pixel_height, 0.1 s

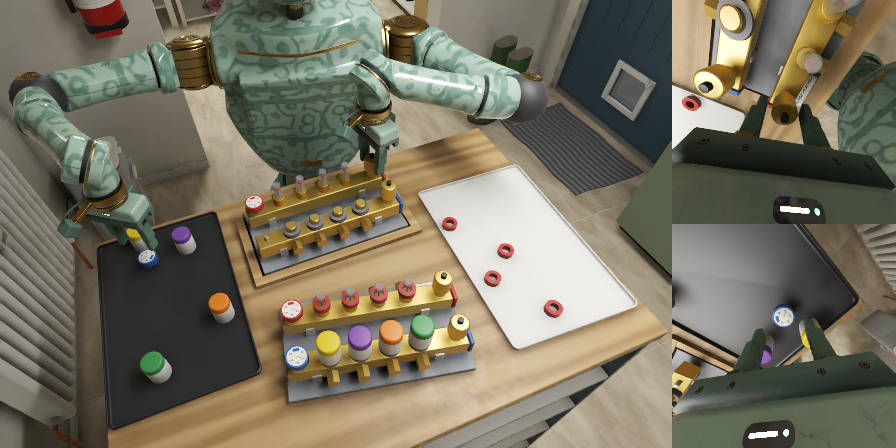R -417 684 529, 0 100 0, -97 0 26, 54. L 49 672 716, 0 100 0, -54 0 84, 44. Base. Camera 767, -3 78 63, 100 4 0

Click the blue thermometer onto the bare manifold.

R136239083 L371161096500439500500 B500500500
